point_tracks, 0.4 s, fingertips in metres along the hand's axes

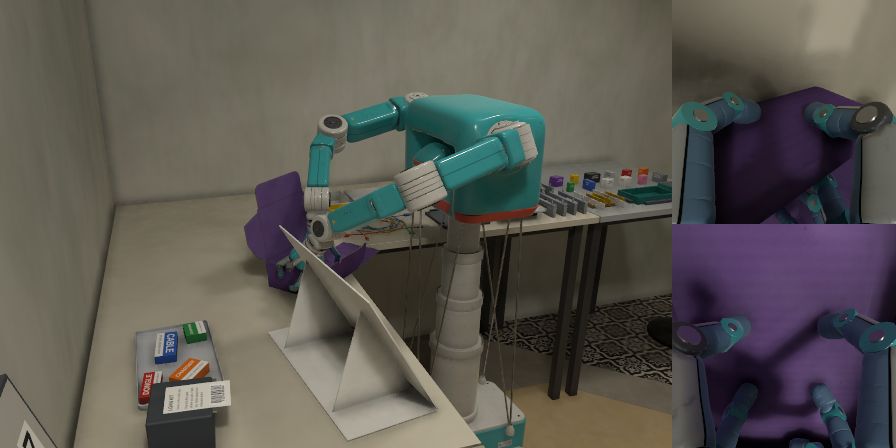R -50 133 1711, 1 94 35, 22 34 -92, 66, tips 0 -40 123, 40 0 122, 0 40 122, -39 0 122. L -121 145 1611, -48 64 60, -87 -26 -42, 55, tips 0 29 122, 31 0 121, 0 -40 122, -27 0 121. Base. Camera 1538, -1 -94 -34
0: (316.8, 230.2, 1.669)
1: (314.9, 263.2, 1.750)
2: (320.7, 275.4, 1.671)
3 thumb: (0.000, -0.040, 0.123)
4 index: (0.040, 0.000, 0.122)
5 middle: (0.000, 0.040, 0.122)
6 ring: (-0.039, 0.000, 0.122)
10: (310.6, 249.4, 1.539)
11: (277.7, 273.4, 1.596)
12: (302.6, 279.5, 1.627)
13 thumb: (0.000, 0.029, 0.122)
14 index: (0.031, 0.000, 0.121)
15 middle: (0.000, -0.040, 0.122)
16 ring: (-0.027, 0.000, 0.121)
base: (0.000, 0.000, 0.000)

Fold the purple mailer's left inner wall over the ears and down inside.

0: (317.0, 234.7, 1.673)
1: (315.1, 266.8, 1.756)
2: (321.0, 279.8, 1.677)
3 thumb: (0.000, -0.039, 0.124)
4 index: (0.040, 0.000, 0.124)
5 middle: (0.000, 0.040, 0.125)
6 ring: (-0.040, 0.000, 0.124)
10: (308.3, 248.4, 1.533)
11: (278.5, 270.6, 1.600)
12: (298.7, 275.7, 1.624)
13 thumb: (-0.001, 0.002, 0.107)
14 index: (0.005, 0.011, 0.110)
15 middle: (-0.003, -0.003, 0.104)
16 ring: (0.012, 0.006, 0.096)
